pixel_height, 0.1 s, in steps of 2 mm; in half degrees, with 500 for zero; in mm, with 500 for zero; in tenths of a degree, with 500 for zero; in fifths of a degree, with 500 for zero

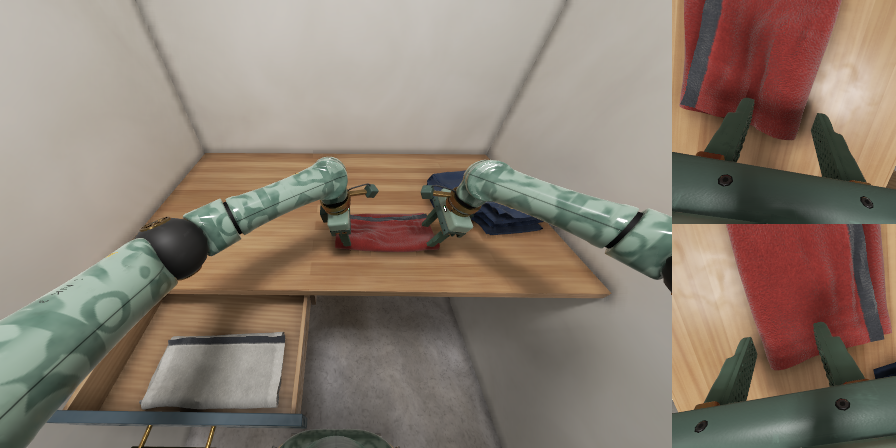R 259 461 415, -21 96 18, 0 -18 98, 54. L 29 462 417, 22 96 15, -1 16 -99, 54. Base. Head 0 46. Camera 1326, 0 72 70, 100 0 0

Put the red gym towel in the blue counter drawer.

R428233431 L346232430 B500500500
